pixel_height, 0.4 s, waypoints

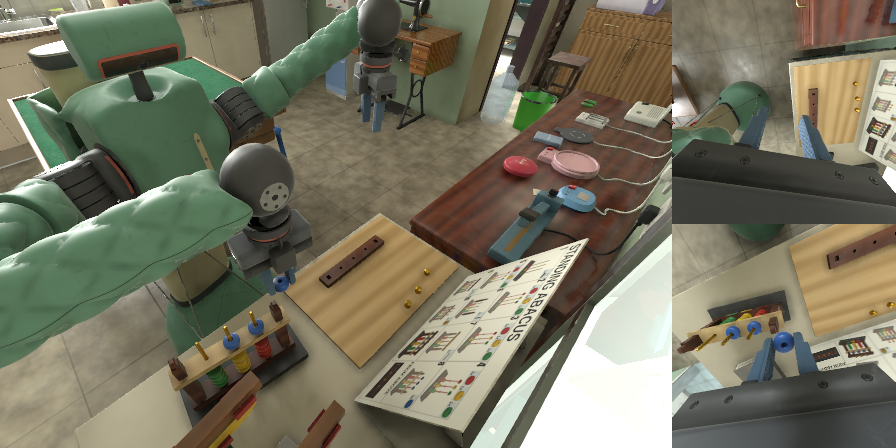R -93 443 315, 1 100 0, 81 0 58, 27. L 84 363 721, 0 100 0, 41 0 -91, 44. Camera 675, 0 70 71, 100 0 0

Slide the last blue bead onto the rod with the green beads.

R188332225500500501474 L370121312
